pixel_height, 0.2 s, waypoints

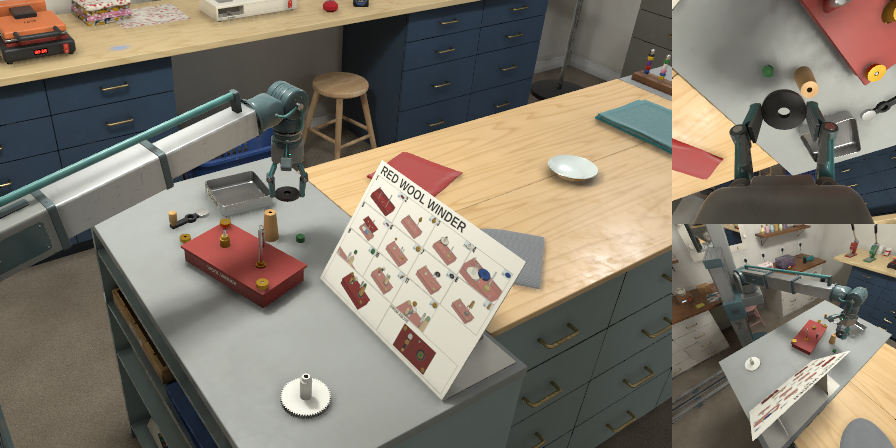R -84 858 1408, 0 100 -1, -100 0 -8, 56. Base. Camera 986, 2 56 83, 100 -4 0

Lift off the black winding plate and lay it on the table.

R292197080501503500490 B500500500
